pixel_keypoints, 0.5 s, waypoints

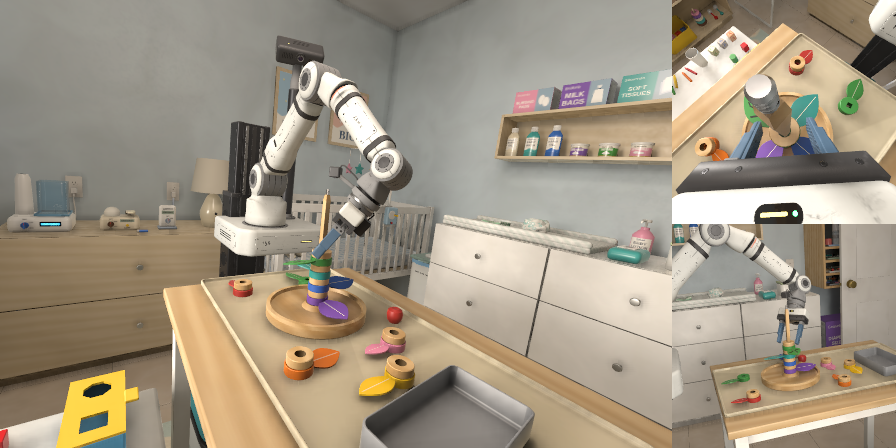R -31 53 670, -65 73 20, 14 -15 98, 62. Base. Camera 320, 10 -98 -16

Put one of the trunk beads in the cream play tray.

R522474499484537538487532464 B500500500
